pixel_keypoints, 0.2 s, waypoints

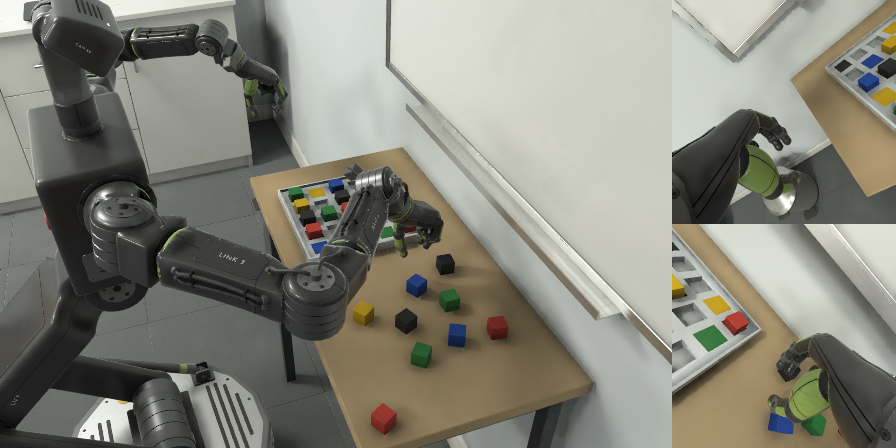R 157 44 1313, 4 79 61, 82 -38 43, 36, tips 15 21 124, 24 73 125, 7 72 125, -10 42 63, -22 40 58. L -173 -283 1620, 3 79 61, -95 21 -23, 37, tips 15 -21 124, 23 -73 125, 6 -73 125, -10 -41 66, -21 -39 59. Base. Camera 1669, -3 -79 -61

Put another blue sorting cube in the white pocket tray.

R583494469572577469588557472t500500500i500500500m500500500r500498502l501500501 L425260501420331501439326500t500500500i500500500m500500500r500500500l500500500 B500500500
